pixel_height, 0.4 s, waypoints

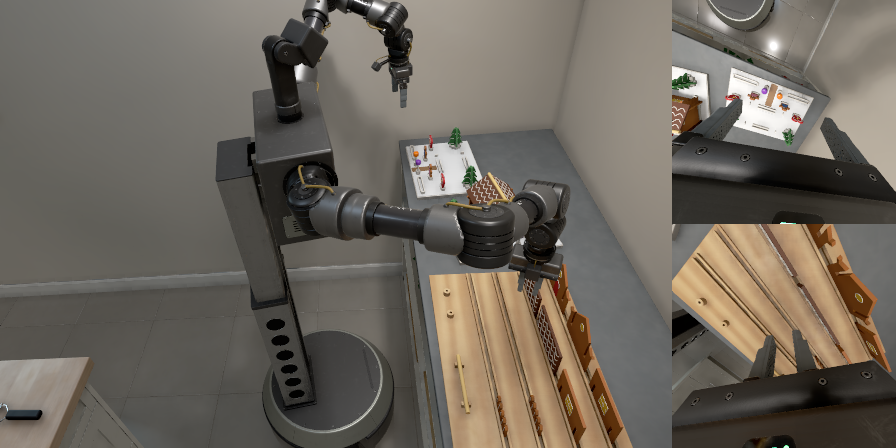R 385 984 791, -1 100 0, 90 1 -44, 24. L 141 856 1591, 0 100 0, -15 0 99, 110. Base. Camera 1189, -7 67 74, 100 10 0

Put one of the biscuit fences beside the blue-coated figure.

R534344151500473500500 L398095333 B500500500
